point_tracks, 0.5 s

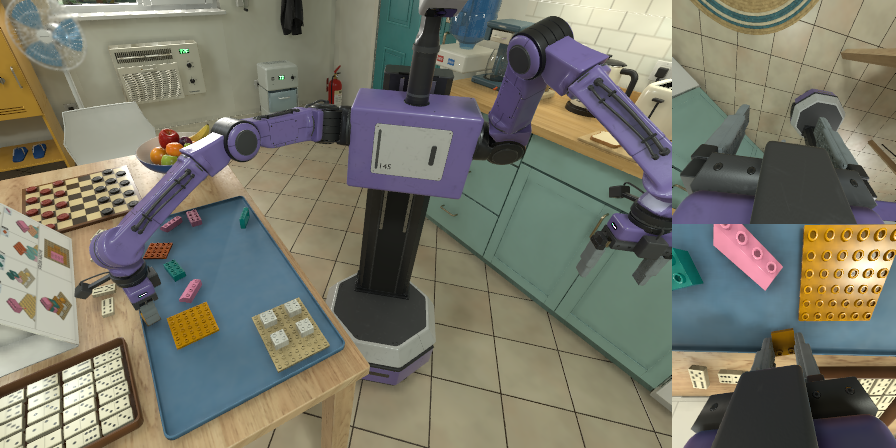R -442 210 822, -3 78 62, 69 47 -55, 30. L 541 95 683, -3 79 62, -98 -14 12, 94. Base. Camera 720, 3 -78 -62
0: (131.3, 277.0, 0.747)
1: (143.9, 305.4, 0.836)
2: (152.4, 318.4, 0.808)
10: (646.8, 223.2, 0.608)
11: (579.9, 266.8, 0.690)
12: (642.6, 275.7, 0.676)
base: (0.000, 0.000, 0.000)

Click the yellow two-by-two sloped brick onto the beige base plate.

0: (143.5, 265.9, 0.715)
1: (158.2, 297.3, 0.803)
2: (161.6, 309.4, 0.777)
10: (646.9, 223.2, 0.609)
11: (580.0, 266.8, 0.690)
12: (642.7, 275.7, 0.676)
